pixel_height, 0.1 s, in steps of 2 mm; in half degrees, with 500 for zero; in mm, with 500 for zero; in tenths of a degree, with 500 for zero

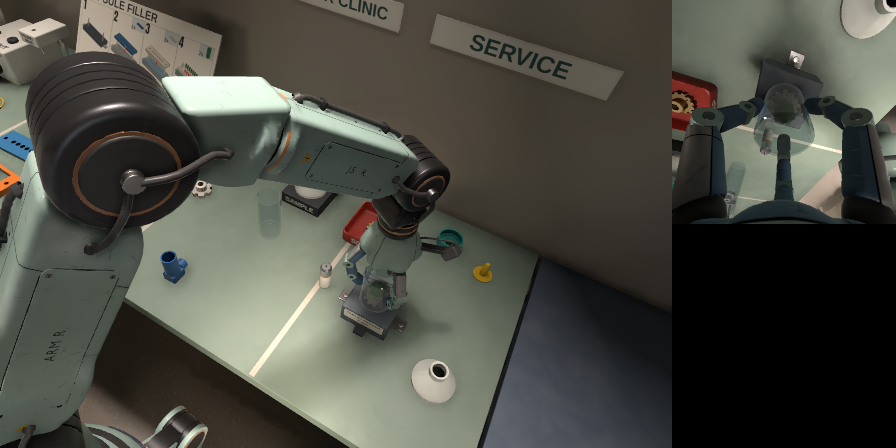R 126 613 416, 0 100 0, -66 1 -75, 52, tips 0 -33 146, 29 18 146, -31 18 146. Base. Camera 1526, 6 75 66, 100 -8 0

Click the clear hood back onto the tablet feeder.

R382278464500500500504t500497500i503502500m497502500 B500500500
